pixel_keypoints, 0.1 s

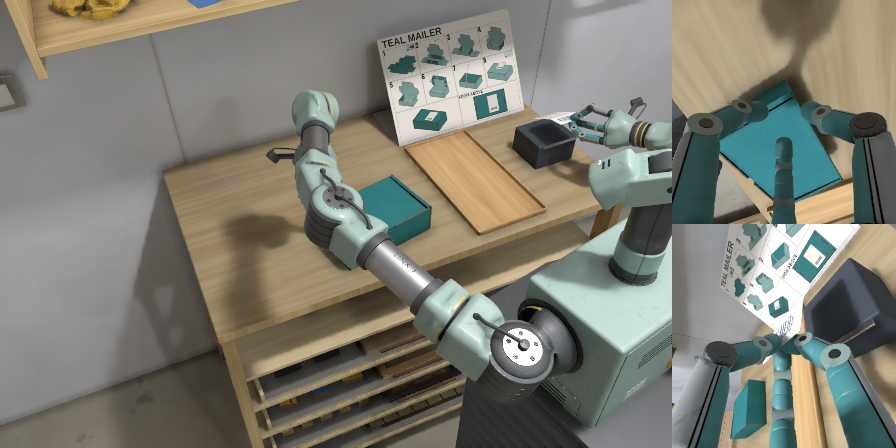R 601 -255 1553, -67 -28 68, 14 86 50, 0, tips 0 -11 146, 6 1 145, -5 1 146. L -50 -73 1412, -4 64 77, -56 -65 51, 36, tips 0 26 147, 22 -13 147, -22 -13 146. Base. Camera 1061, -5 -73 -68

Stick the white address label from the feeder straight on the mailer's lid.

R771363490725342489724358491t500511494i485493490m517492488 L478394500470439501485463499t500500500i500500500m500500500 B500500500
